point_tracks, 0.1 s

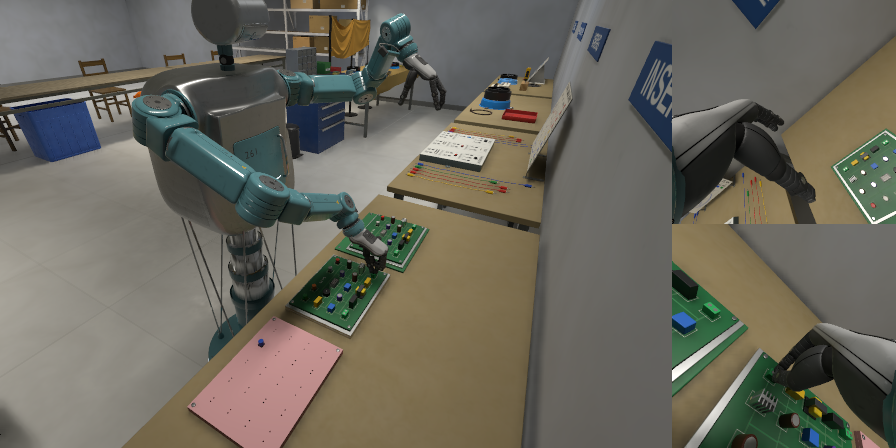R 114 136 1005, 3 86 52, 87 23 -44, 0, tips 14 41 124, 17 52 126, 6 43 71. L 256 -369 1031, -1 85 53, -88 -26 40, 96, tips 15 12 123, 21 -106 124, 4 -106 125. Base. Camera 682, 1 -85 -53
0: (374.4, 235.0, 0.944)
1: (370.1, 267.6, 1.010)
2: (376.3, 269.5, 1.001)
3: (0.014, 0.041, 0.124)
4: (0.017, 0.052, 0.126)
5: (0.006, 0.043, 0.071)
10: (424.2, 59.7, 0.968)
11: (400.4, 100.7, 1.055)
12: (437.3, 105.1, 1.008)
13: (0.015, 0.012, 0.123)
14: (0.021, -0.106, 0.124)
15: (0.004, -0.106, 0.125)
base: (0.000, 0.000, 0.000)

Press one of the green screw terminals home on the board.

0: (375.2, 234.2, 0.940)
1: (370.4, 266.9, 1.006)
2: (376.5, 268.9, 0.997)
3: (0.016, 0.042, 0.124)
4: (0.017, 0.048, 0.125)
10: (424.8, 60.0, 0.968)
11: (401.0, 101.1, 1.055)
12: (438.0, 105.4, 1.008)
